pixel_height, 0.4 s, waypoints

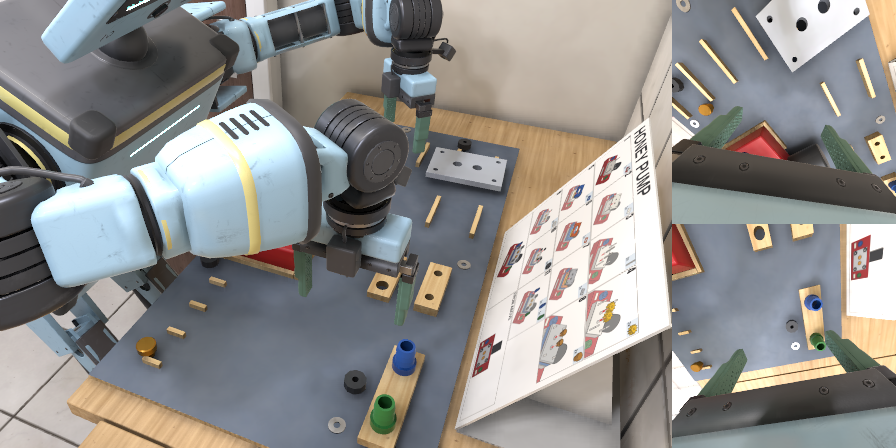R 25 471 453, 0 100 0, 93 0 -37, 110. L 131 491 900, 0 100 0, 36 0 -93, 110. Base. Camera 626, 1 62 78, 100 -1 0

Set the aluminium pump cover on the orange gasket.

R351297155 L450141096500552500500 B500500500
